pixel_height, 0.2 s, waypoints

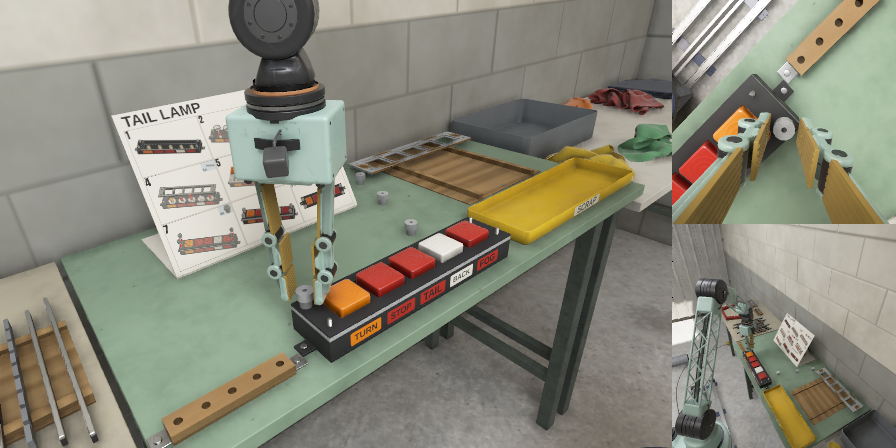R -63 361 522, 0 100 0, -97 0 24, 35. Base. Camera 444, -2 46 89, 100 5 0

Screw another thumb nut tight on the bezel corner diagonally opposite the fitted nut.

R303279086500500500500 B500500500
